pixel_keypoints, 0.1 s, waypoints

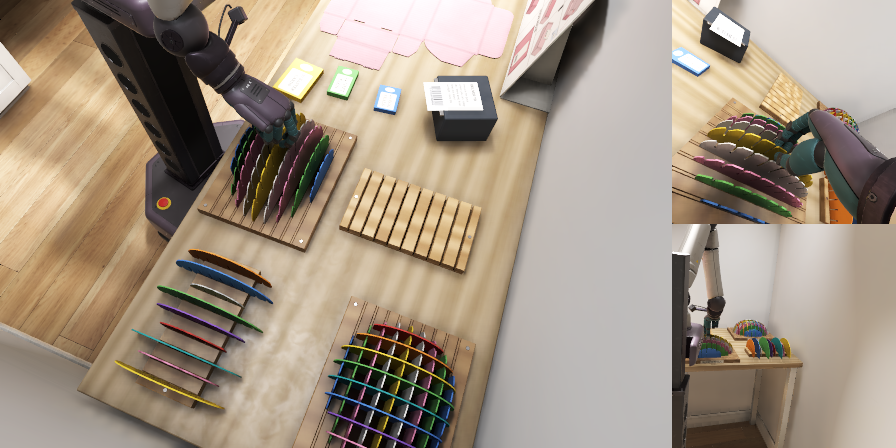R -104 -160 793, 5 50 87, 92 31 -23, 4, tips 15 38 124, 24 57 125, 6 58 125, -11 43 56, -22 42 50. Base. Camera 754, 3 -44 -90

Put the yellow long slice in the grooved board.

R429286490435361491449367489t500499500i500500500m500500500r500498504l501498503 B500500500
